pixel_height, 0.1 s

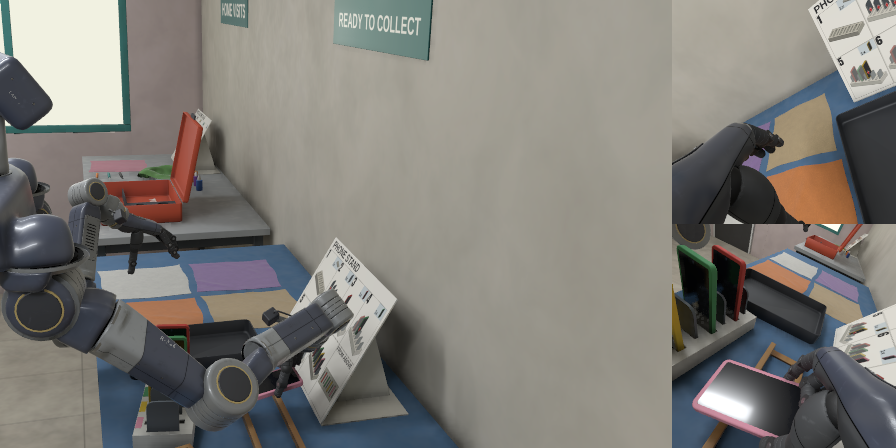R -102 736 1375, -28 96 -7, -36 -3 93, 45, tips 14 7 124, 15 88 125, 6 45 63, -10 42 56, -22 42 51. L -426 618 1738, 14 99 11, -78 17 -60, 96, tips 15 12 123, 21 -106 124, 4 -106 125, -13 -107 122, -28 -104 102. Base. Camera 820, 1 28 96, 100 -4 0

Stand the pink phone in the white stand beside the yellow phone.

R269369107511492494485t503538494i503462493m500500500r500500500l500500500 L153260202 B500500500
